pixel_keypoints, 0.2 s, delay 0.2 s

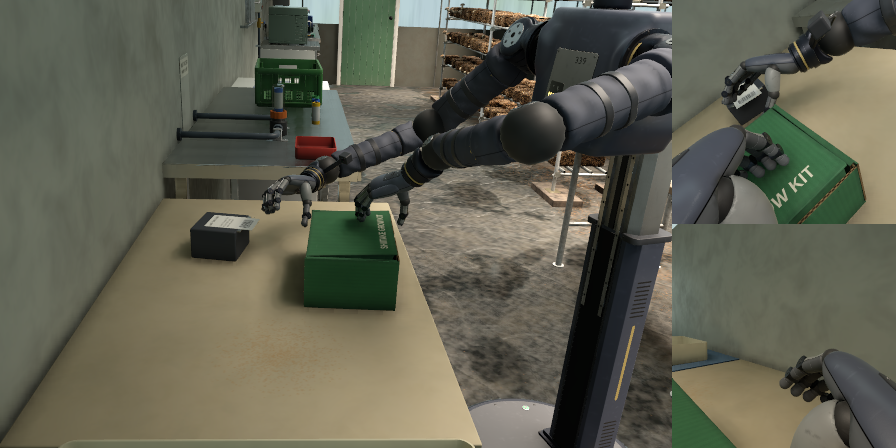R -106 -24 1411, -6 84 -54, -74 -40 -54, 70, tips 15 4 124, 21 89 126, 4 89 125, -12 90 122, -27 92 108. L 108 -18 1373, -4 81 58, 94 23 -26, 67, tips 15 -8 125, 21 -87 126, 4 -92 125, -13 -90 121, -28 -90 109. Base. Camera 1406, 4 -93 -36

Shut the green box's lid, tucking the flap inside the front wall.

R458422500467494498439472501t500500500i500500500m500499500r500500500l500499500 L553426504570500502531488504t500504500i500498500m501506501r500500500l500499500 B500500500
